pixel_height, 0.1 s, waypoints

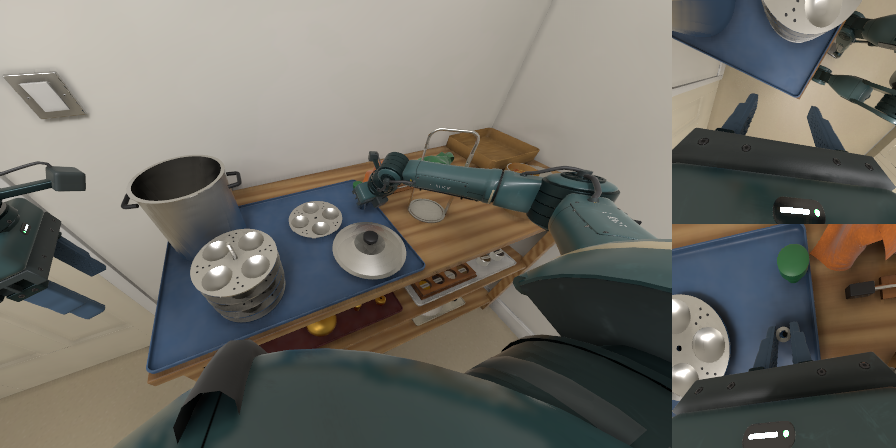R 87 453 553, -22 86 46, 90 -1 45, 18. L -343 283 161, 11 99 6, 59 -2 -81, 70. Base. Camera 480, 0 70 71, 100 0 0

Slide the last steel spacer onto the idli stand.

R361198047499499499482 L090286197 B500500500
